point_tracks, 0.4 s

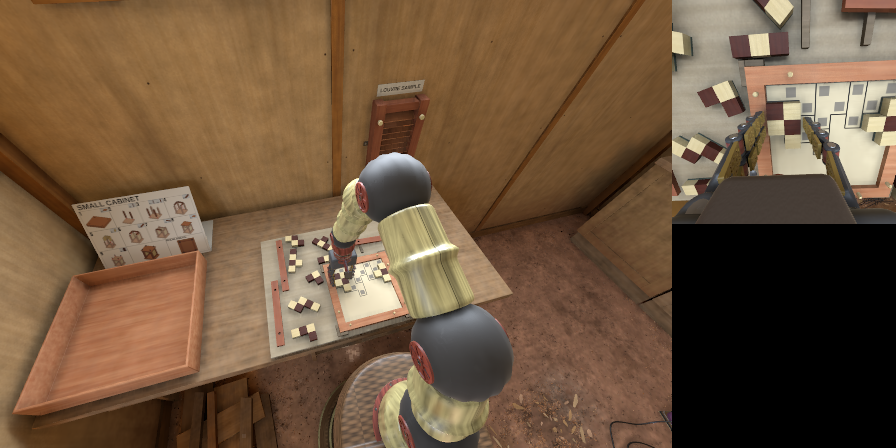R 22 211 999, -1 63 77, 97 -19 17, 62. Base. Camera 965, 0 -63 -77
0: (341.3, 260.7, 0.907)
1: (330.5, 278.7, 0.993)
2: (350.4, 274.1, 1.006)
base: (0.000, 0.000, 0.000)

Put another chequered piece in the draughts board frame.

0: (338.1, 263.6, 0.873)
1: (326.3, 280.2, 0.964)
2: (348.8, 278.7, 0.969)
